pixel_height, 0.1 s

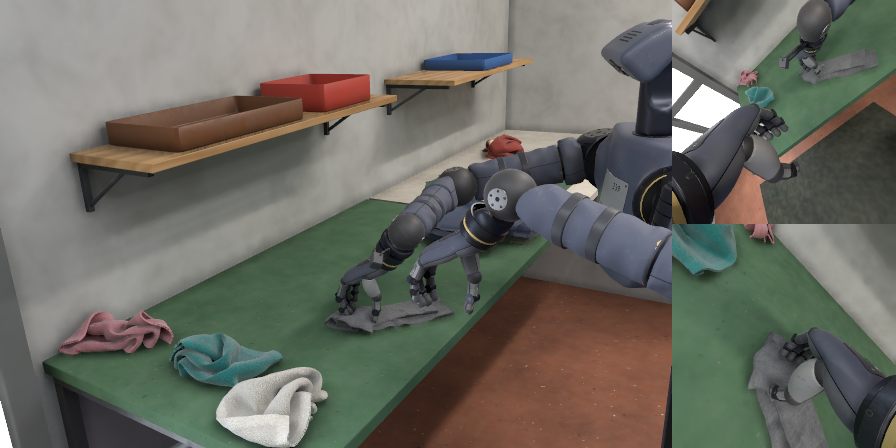R 18 621 1229, 0 100 0, -87 0 49, 47, tips 15 16 124, 21 78 125, 4 78 125, -12 79 122, -27 81 110. L 158 454 932, 0 100 0, 77 0 -64, 52, tips 15 -13 124, 21 -80 125, 4 -80 125, -13 -81 122, -27 -83 109. Base. Camera 647, -2 32 95, 100 5 0

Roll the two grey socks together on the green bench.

R359314024500500500497t500503500i500497500m500497500r500497500l500498500 L448299193500500500501t500500500i500500500m500501500r500500500l500500500 B500500500
